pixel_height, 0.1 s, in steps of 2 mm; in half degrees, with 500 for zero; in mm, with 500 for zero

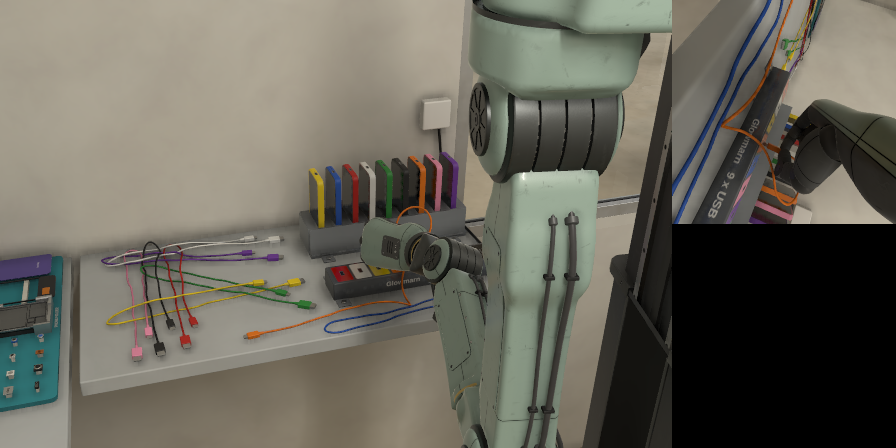R 104 688 1214, 25 34 90, -96 -1 27, 0, tips 23 49 130, 25 63 132, 8 54 75, -14 52 67. Camera 1612, 0 47 88, 100 1 0

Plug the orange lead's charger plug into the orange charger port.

R395248457499500500500t505530477i507472476m500500500r500500500
